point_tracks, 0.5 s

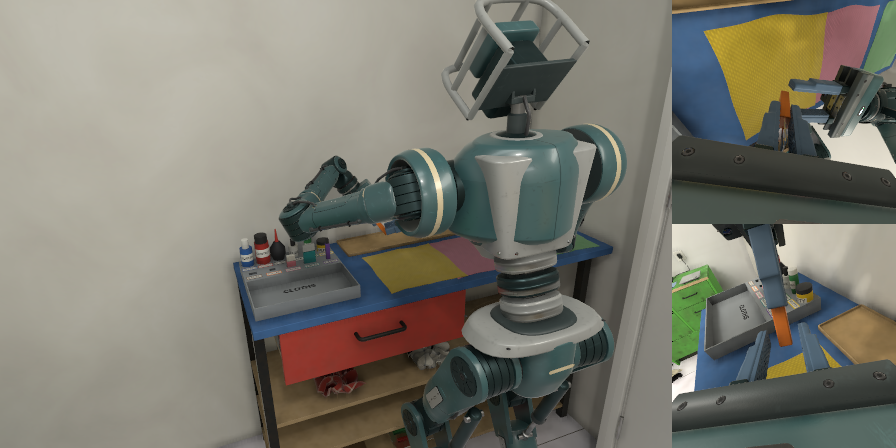R 165 13 1432, -94 29 15, 3 -37 93, 34. L 124 -12 1424, 62 73 28, 78 -56 -27, 11. Base. Camera 685, -6 -93 -37
0: (425.5, 215.8, 1.414)
1: (388.7, 230.5, 1.407)
2: (387.4, 223.9, 1.457)
10: (351.2, 189.9, 1.391)
11: (379.0, 216.2, 1.420)
12: (370.9, 221.8, 1.428)
base: (0.000, 0.000, 0.000)

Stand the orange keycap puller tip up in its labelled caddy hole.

0: (447.8, 205.8, 1.427)
1: (411.3, 221.9, 1.438)
2: (411.8, 216.6, 1.488)
10: (339.3, 184.2, 1.372)
11: (364.2, 214.8, 1.395)
12: (356.3, 218.7, 1.408)
